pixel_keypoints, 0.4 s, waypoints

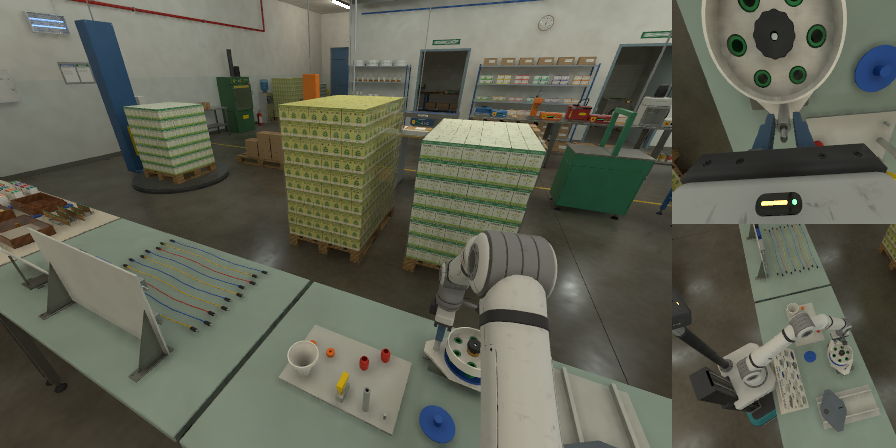R 322 337 877, 0 88 48, -44 43 -79, 25. Base. Camera 838, 0 -88 -48

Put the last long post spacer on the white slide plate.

R613576420 B500500500
